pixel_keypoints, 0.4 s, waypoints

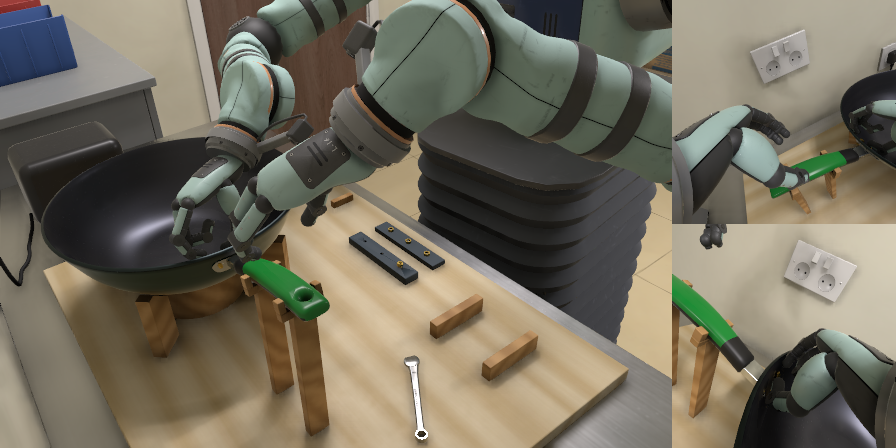R -134 39 658, 15 98 11, -76 18 -62, 9, tips 14 24 90, 15 55 91, 6 37 61. L -48 4 512, -20 55 81, 81 -37 45, 46, tips 12 -10 105, 18 -69 105, 3 -69 105. Base. Camera 1397, -7 -83 -56

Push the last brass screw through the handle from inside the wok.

R361351502391510507365518502t500500500i500500500m500500501 L464366500477484502408530498t500501500i500500500m500500500 B500500500
